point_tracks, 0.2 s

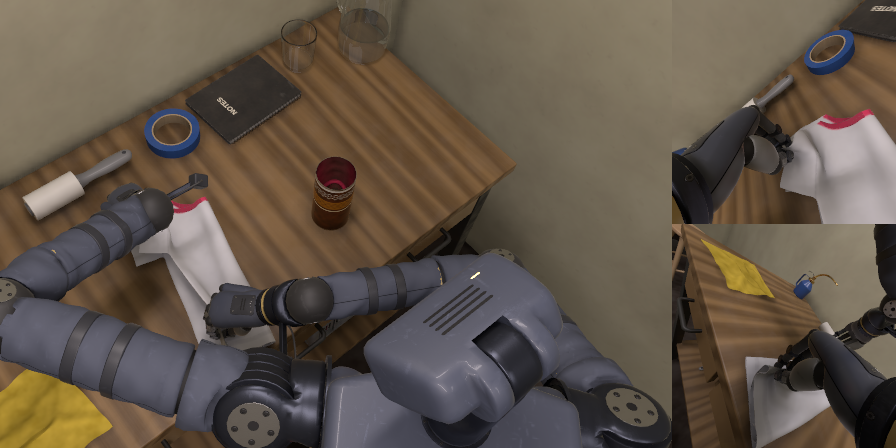R -197 187 1215, -29 42 86, -95 -24 -20, 0, tips 16 41 125, 23 54 126, 3 48 126, -13 47 122, -28 49 109. L -363 -2 1309, -9 50 86, 63 70 -34, 0, tips 14 -36 124, 22 -48 125, 4 -42 123, -13 -47 121, -28 -49 109. Camera 1200, 9 -51 -86
0: (232.3, 309.3, 1.112)
1: (226.9, 331.9, 1.217)
2: (215.6, 329.5, 1.213)
3: (0.016, 0.041, 0.125)
4: (0.023, 0.054, 0.126)
5: (0.003, 0.048, 0.126)
6: (-0.013, 0.047, 0.122)
7: (-0.028, 0.049, 0.109)
10: (130.0, 186.6, 1.206)
11: (143.4, 225.6, 1.305)
12: (137.6, 218.1, 1.312)
13: (0.014, -0.036, 0.124)
14: (0.022, -0.048, 0.125)
15: (0.004, -0.042, 0.123)
16: (-0.013, -0.047, 0.121)
17: (-0.028, -0.049, 0.109)

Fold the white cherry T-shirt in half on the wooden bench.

0: (229.6, 312.5, 1.116)
1: (224.4, 334.7, 1.222)
2: (213.1, 332.3, 1.218)
3: (0.017, 0.061, 0.117)
4: (0.020, 0.041, 0.121)
5: (0.004, 0.042, 0.123)
10: (124.5, 193.4, 1.214)
11: (138.1, 231.6, 1.314)
12: (132.5, 224.2, 1.321)
13: (0.017, -0.052, 0.118)
14: (0.020, -0.038, 0.120)
15: (0.005, -0.042, 0.122)
16: (-0.012, -0.047, 0.121)
17: (-0.027, -0.049, 0.109)
